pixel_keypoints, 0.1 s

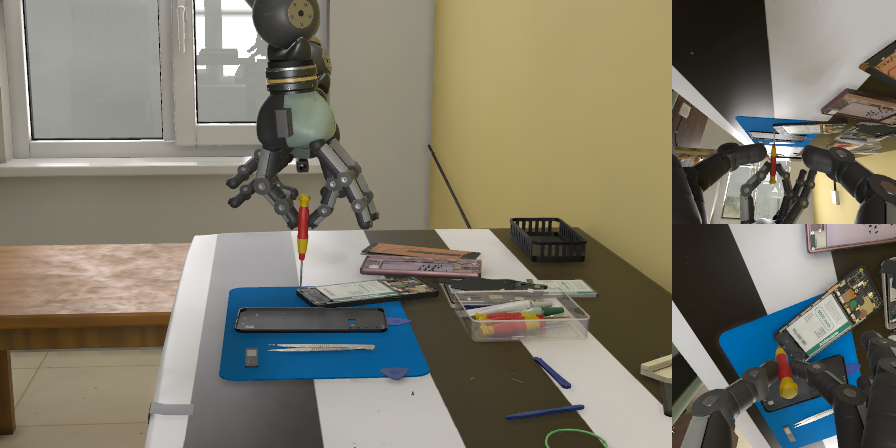R -39 -11 1171, 8 97 21, 97 -3 -22, 5, tips 0 -12 144, 23 78 145, 0 11 146, -23 78 145. L -36 -36 1349, 4 84 -54, 100 -1 5, 29, tips 0 25 129, 23 -102 129, 0 -22 131, -23 -103 129. Base. Camera 1051, 0 -97 -22

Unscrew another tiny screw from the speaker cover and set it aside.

R458334499458485497475483503t500517492i500500499m500469482r500500500 L471356500492459500453460500t500501500i500500500m500500500r500501501 B500500500
